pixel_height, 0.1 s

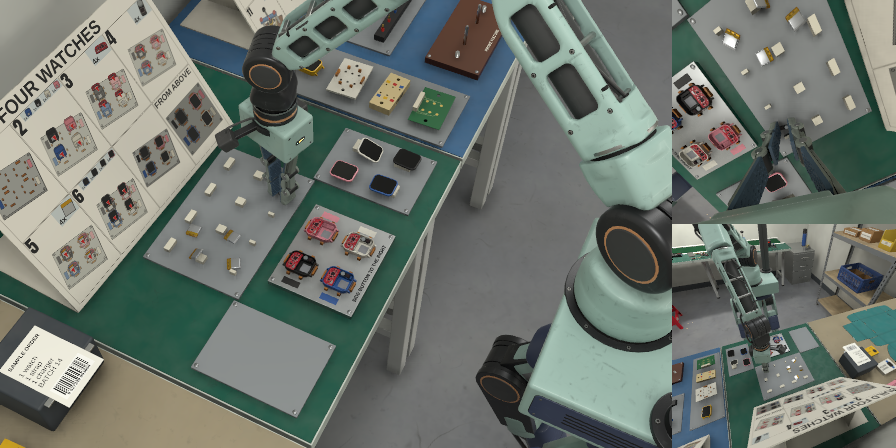R -87 1086 832, -1 100 0, -74 0 67, 15. Base. Camera 1114, 0 82 57, 100 0 0

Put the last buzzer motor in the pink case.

R280185031500500500497 B500500500
